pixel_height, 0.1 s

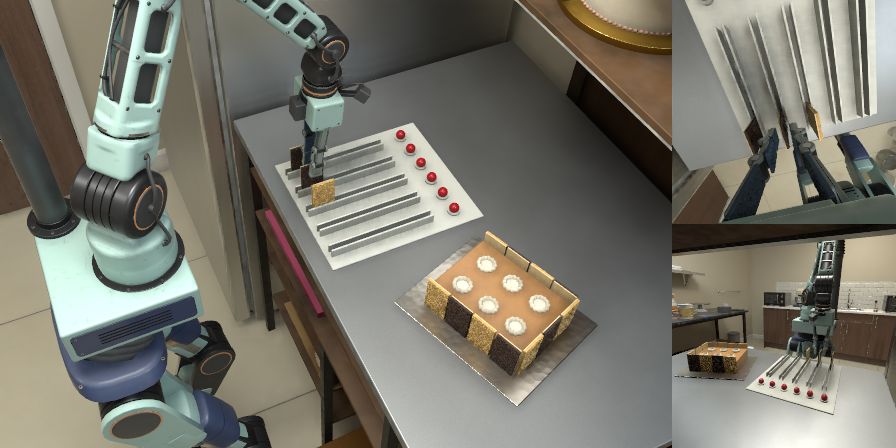R -40 1054 1042, -9 100 -4, 41 0 -91, 22. Base. Camera 1140, 0 77 64, 100 -1 0

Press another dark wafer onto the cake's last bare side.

R311162084500500500500 B500500500
